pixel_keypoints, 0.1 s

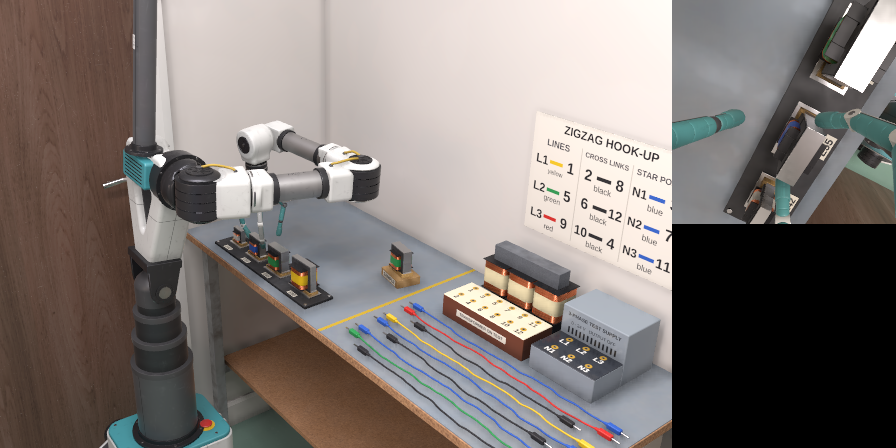R -206 38 2250, 4 89 46, -83 28 -48, 76, tips 0 -49 200, 36 20 200, -37 20 200. Base. Camera 1837, 0 -91 -42

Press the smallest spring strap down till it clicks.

R422448495442498496410514494t500503500i504503500m497503500 B500500500
